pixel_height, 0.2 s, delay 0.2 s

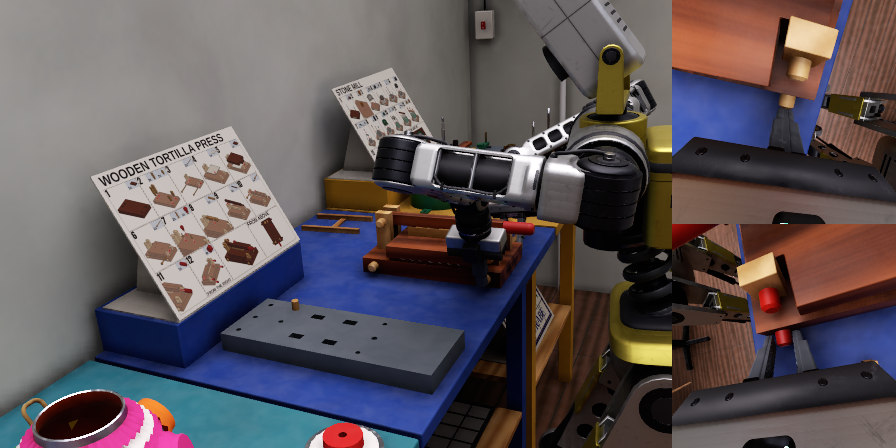R 357 618 1537, -18 81 -56, -87 13 47, 25. L 247 609 1335, 13 97 22, 88 -1 -47, 0. Base. Camera 643, -3 33 95, 100 9 0

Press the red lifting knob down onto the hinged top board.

R511232050501499500500 L479274049501499501500 B500500500
